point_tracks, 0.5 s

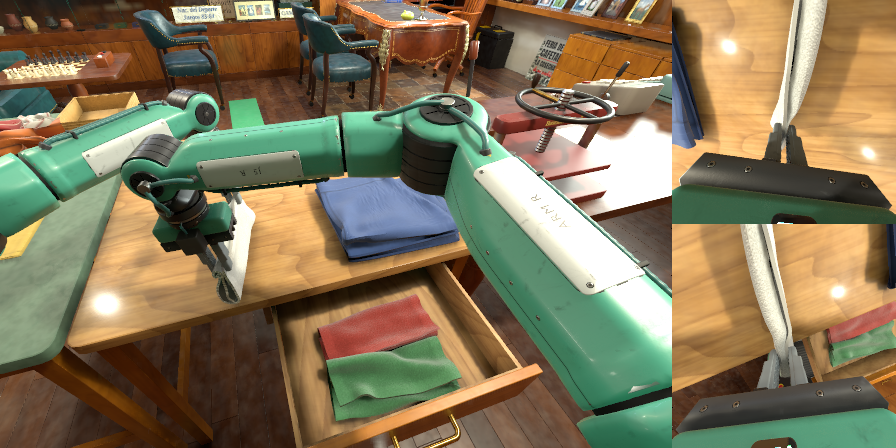R -210 73 561, 14 72 68, 98 -19 -1, 14. L -234 -58 709, 14 72 68, -98 19 0, 8. Base. Head -8 42. Camera 1308, 0 -74 -67
0: (188.7, 214.6, 0.479)
1: (210.3, 265.2, 0.561)
2: (228.6, 261.7, 0.560)
10: (211.5, 152.0, 0.627)
11: (227.1, 198.8, 0.709)
12: (238.9, 196.5, 0.709)
base: (0.000, 0.000, 0.000)
head: (-0.140, 0.734)

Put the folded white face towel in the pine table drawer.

0: (197.2, 203.7, 0.456)
1: (220.1, 257.8, 0.538)
2: (237.4, 253.4, 0.539)
10: (208.9, 142.1, 0.602)
11: (226.2, 191.7, 0.684)
12: (238.1, 188.8, 0.685)
